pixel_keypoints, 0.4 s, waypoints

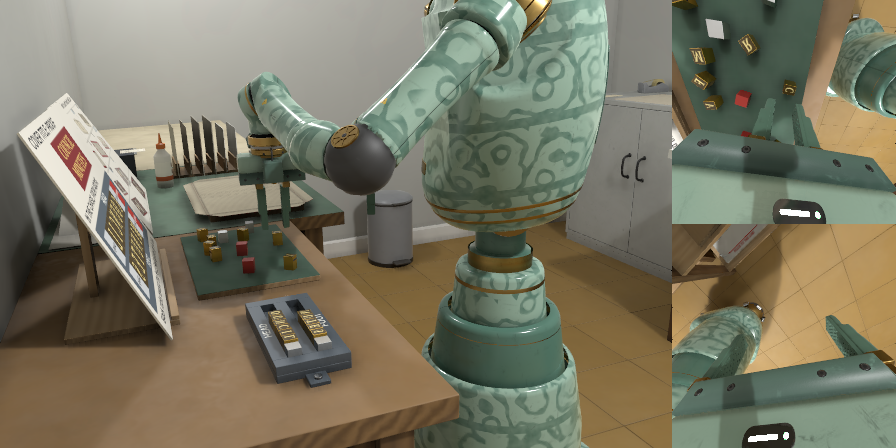R 95 -54 1649, 5 96 28, 4 -29 96, 110. L -107 -5 1059, 5 96 29, 98 -10 18, 26. Base. Camera 1181, -5 -95 -29

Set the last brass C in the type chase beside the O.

R532405500 L434394523452491523427494524 B500500500
